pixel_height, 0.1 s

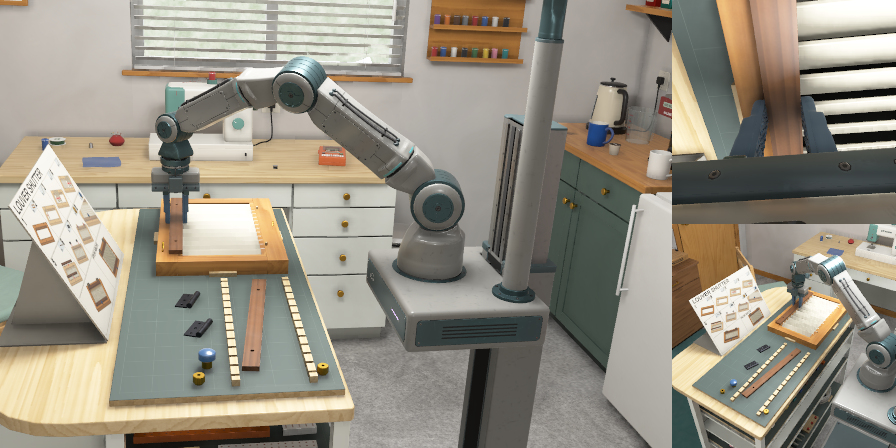R -350 645 1806, 0 100 0, 98 0 18, 29. Base. Camera 708, 2 33 94, 100 -6 0

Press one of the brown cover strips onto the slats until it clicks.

R175219058500500500471 B500500500
